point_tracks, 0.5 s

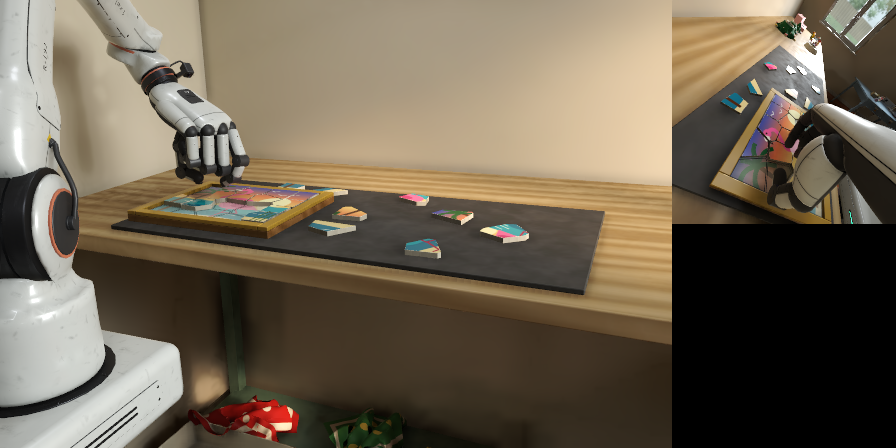R -230 -69 1161, 3 96 29, 86 13 -49, 25, tips 24 34 155, 24 99 157, 9 62 105, -14 57 93, -30 55 85. Camera 309, -3 -96 -29
0: (204.6, 120.1, 1.125)
1: (200.9, 184.2, 1.172)
2: (219.8, 186.6, 1.150)
3: (0.024, 0.034, 0.155)
4: (0.024, 0.099, 0.157)
5: (0.009, 0.062, 0.105)
6: (-0.014, 0.057, 0.093)
7: (-0.030, 0.055, 0.085)

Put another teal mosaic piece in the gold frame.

0: (264.4, 114.4, 1.186)
1: (259.1, 175.5, 1.233)
2: (277.8, 177.7, 1.210)
